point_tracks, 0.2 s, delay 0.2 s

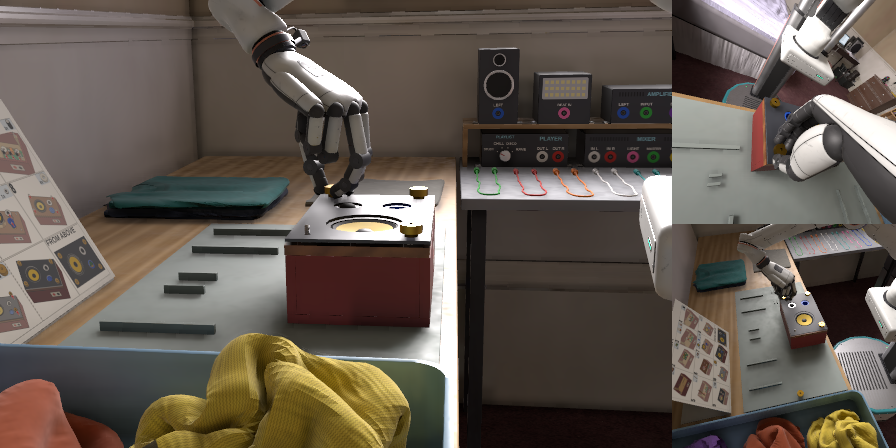R -6 -60 1182, 3 97 24, 81 12 -57, 16, tips 21 48 176, 34 85 178, 9 84 177, -14 61 79, -31 59 72. Base. Camera 347, -2 -97 -23
0: (328.9, 98.7, 1.153)
1: (321.3, 180.6, 1.192)
2: (341.1, 182.9, 1.172)
3: (0.021, 0.048, 0.176)
4: (0.034, 0.085, 0.178)
5: (0.009, 0.084, 0.177)
6: (-0.014, 0.061, 0.079)
7: (-0.031, 0.059, 0.072)
base: (0.000, 0.000, 0.000)

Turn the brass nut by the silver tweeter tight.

0: (330.2, 98.2, 1.156)
1: (328.0, 180.2, 1.192)
2: (335.2, 182.2, 1.175)
3: (0.024, 0.060, 0.173)
4: (0.032, 0.078, 0.175)
5: (0.009, 0.079, 0.176)
6: (-0.014, 0.062, 0.079)
